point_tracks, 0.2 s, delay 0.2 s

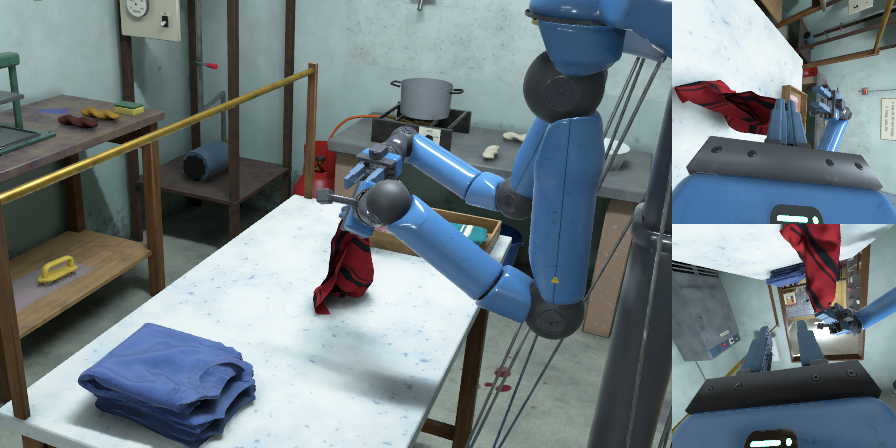R 48 -89 1661, -54 50 -68, 84 24 -48, 36. L 24 -20 1455, -28 7 96, 36 -92 18, 2. Base. Camera 759, 5 -92 -39
0: (383.1, 159.6, 1.742)
1: (345.8, 180.4, 1.674)
2: (367.4, 186.0, 1.647)
10: (367.4, 207.2, 1.341)
11: (349.4, 207.8, 1.457)
12: (345.3, 218.1, 1.453)
base: (0.000, 0.000, 0.000)

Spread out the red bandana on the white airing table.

0: (382.9, 159.6, 1.742)
1: (345.6, 180.5, 1.674)
2: (367.3, 186.0, 1.647)
10: (384.4, 220.0, 1.339)
11: (362.8, 229.5, 1.453)
12: (360.7, 239.1, 1.447)
